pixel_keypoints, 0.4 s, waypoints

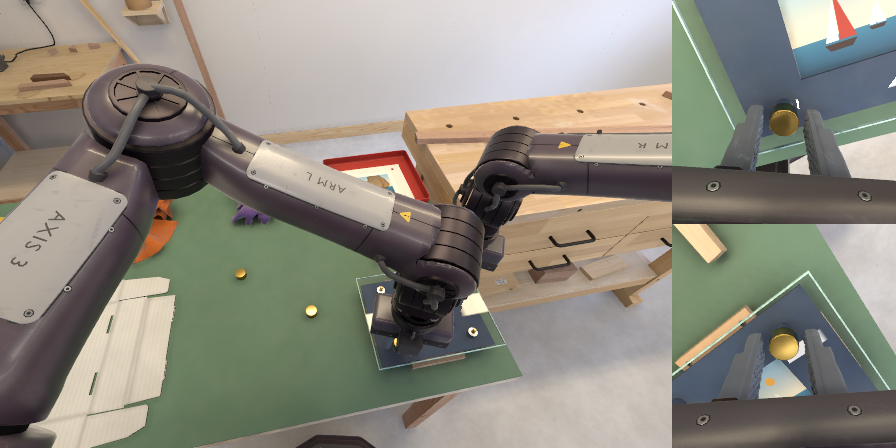R 227 98 624, 0 64 77, 93 29 -24, 32. L 110 203 537, 0 64 77, 98 16 -13, 32. Base. Head 2 50. Camera 602, 0 -64 -77

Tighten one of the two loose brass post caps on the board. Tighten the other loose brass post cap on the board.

R631517502603582477621563525 L576629501572660528553691473 B500500500
